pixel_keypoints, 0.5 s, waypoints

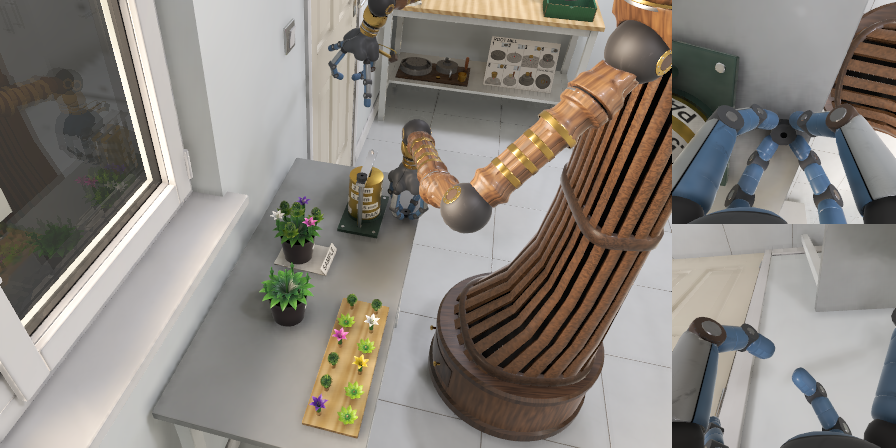R 36 -486 1810, -36 63 69, -84 10 -53, 36, tips 0 -28 163, 146 0 157, 0 28 162, -146 0 158. L 220 -40 1694, -2 75 66, 72 -45 53, 27, tips 0 23 178, 23 0 178, 0 -24 178, -23 0 177. Camera 1098, 2 -75 -66

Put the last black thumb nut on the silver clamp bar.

R523237500t500500500i499500500m500500500r500500500 L574394463572440463566447467t500490495i486501493m500514493r513499493
